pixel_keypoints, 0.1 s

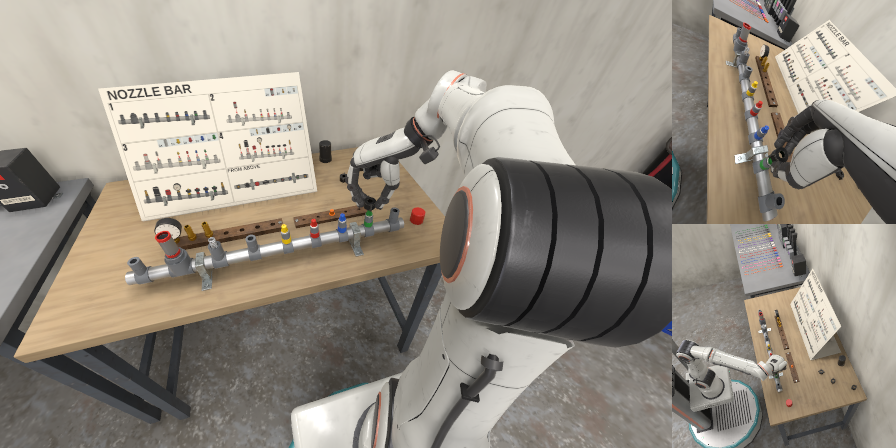R 89 -61 703, 1 72 69, -91 -28 30, 23, tips 22 44 177, 34 89 178, 9 88 178, -15 60 80, -31 59 72. Base. Camera 597, 0 -72 -70

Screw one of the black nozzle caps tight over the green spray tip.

R538403503539466507529462500t501513497i499494498m500494498r500500500l501500500 B500500500
